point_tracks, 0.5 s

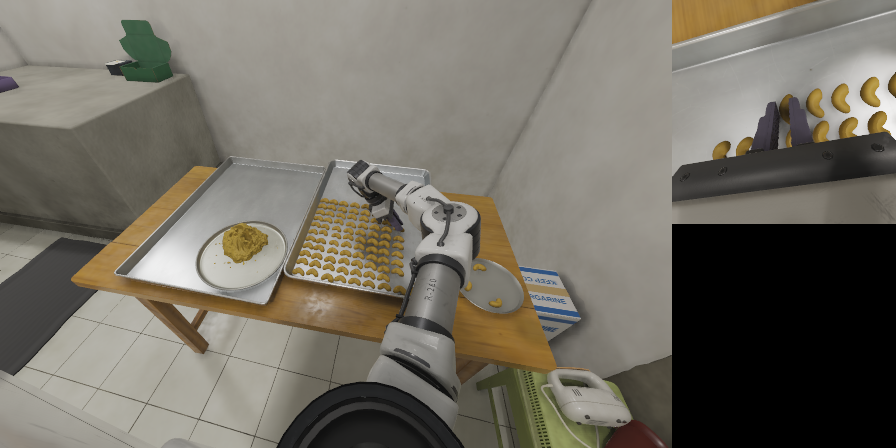R 207 3 834, 60 67 44, -22 67 -71, 14. Base. Camera 617, 0 -72 -70
0: (378.5, 198.3, 0.781)
1: (397.9, 220.6, 0.846)
2: (397.4, 227.5, 0.822)
base: (0.000, 0.000, 0.000)

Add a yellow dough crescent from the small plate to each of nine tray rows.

0: (378.5, 201.4, 0.789)
1: (397.8, 221.8, 0.859)
2: (397.1, 231.8, 0.825)
